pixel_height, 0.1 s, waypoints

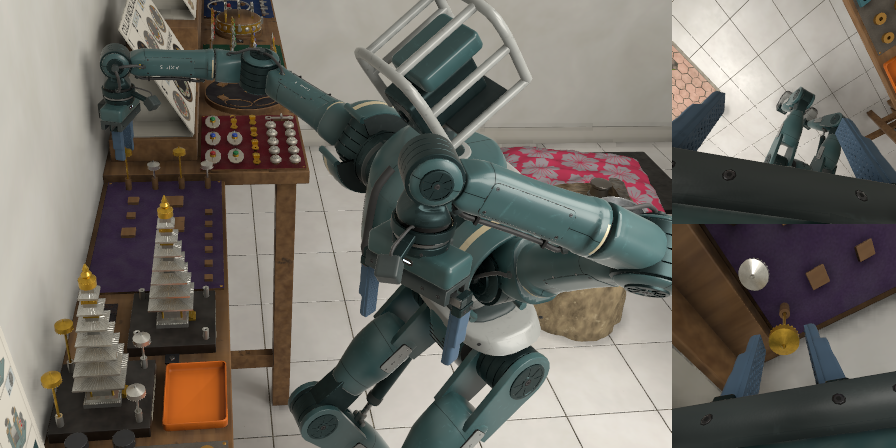R -427 822 1514, 0 100 0, -15 0 -99, 40. L 119 586 679, -1 100 -3, -74 2 67, 110. Base. Camera 923, 3 55 84, 100 -6 0

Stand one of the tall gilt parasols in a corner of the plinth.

R124149099500501500500 L407326337500500500500 B500500500
